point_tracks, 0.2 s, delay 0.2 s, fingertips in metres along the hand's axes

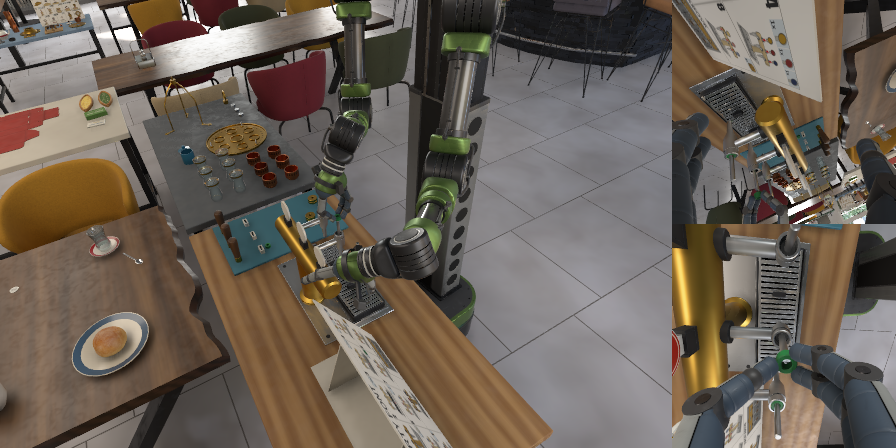R 1 -26 1156, 13 71 69, 78 -51 37, 10, tips 0 -14 146, 12 13 146, -12 13 147. L 7 132 931, -29 39 87, -96 -13 -26, 126, tips 0 75 146, 12 -74 147, -12 -74 147. Base. Camera 1003, -8 -75 -66
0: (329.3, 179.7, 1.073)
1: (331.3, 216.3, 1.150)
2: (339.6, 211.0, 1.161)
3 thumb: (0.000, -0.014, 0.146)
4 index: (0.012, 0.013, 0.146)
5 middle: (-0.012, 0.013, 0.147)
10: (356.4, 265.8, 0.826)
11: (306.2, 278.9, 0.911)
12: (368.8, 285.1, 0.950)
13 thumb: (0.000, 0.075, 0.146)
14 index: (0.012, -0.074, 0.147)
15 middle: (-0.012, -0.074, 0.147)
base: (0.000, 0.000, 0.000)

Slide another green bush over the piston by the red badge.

0: (330.2, 184.8, 1.085)
1: (333.2, 220.0, 1.164)
2: (338.8, 216.5, 1.171)
3 thumb: (0.000, -0.008, 0.143)
4 index: (0.012, 0.007, 0.144)
5 middle: (-0.012, 0.008, 0.145)
10: (356.4, 265.8, 0.826)
11: (306.3, 278.9, 0.911)
12: (368.8, 285.1, 0.950)
13 thumb: (0.000, 0.075, 0.145)
